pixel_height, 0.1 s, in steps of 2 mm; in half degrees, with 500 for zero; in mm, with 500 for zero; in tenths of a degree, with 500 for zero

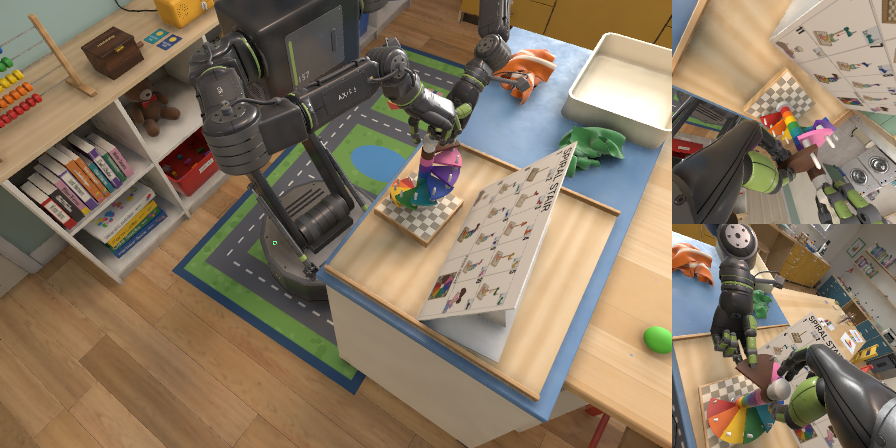R 162 675 648, 0 100 -1, 100 0 -1, 38, tips 15 21 124, 24 73 125, 6 74 125, -10 40 66, -22 39 60. L 194 728 706, -71 0 -70, 0 -100 0, 2, tips 15 -35 125, 24 -51 126, 6 -53 124, -9 -40 61, -20 -39 55. Base. Camera 1713, -5 84 54, 100 6 0

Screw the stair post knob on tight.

R430137519501458500500t500500500i500501500m500500500r500500500l500500500 L437134493500500500498t502482494i498507497m499504498r500500498l500500498 B500500500
